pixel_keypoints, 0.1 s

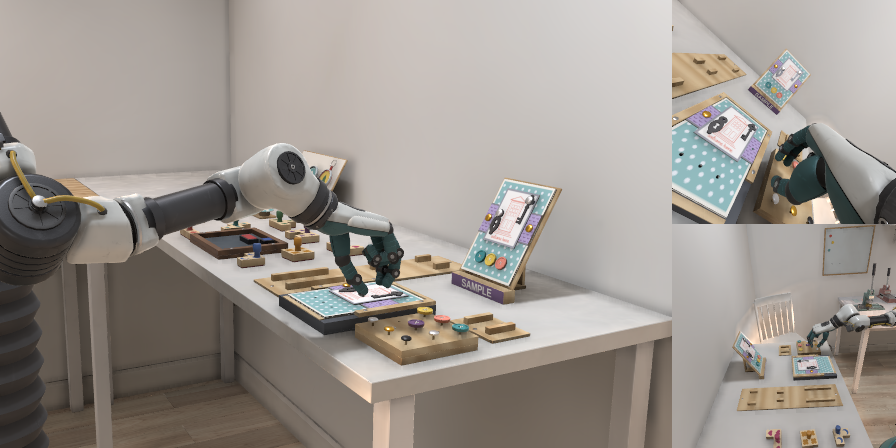R 52 83 1120, 25 93 25, 85 -34 41, 20, tips 15 29 125, 24 64 126, 6 65 125, -10 40 66, -21 39 59. Base. Camera 379, 1 -98 -20

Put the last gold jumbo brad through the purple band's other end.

R531471471529602468556590471t501500500i500500500m500501500r500500500l500500500 B500500500
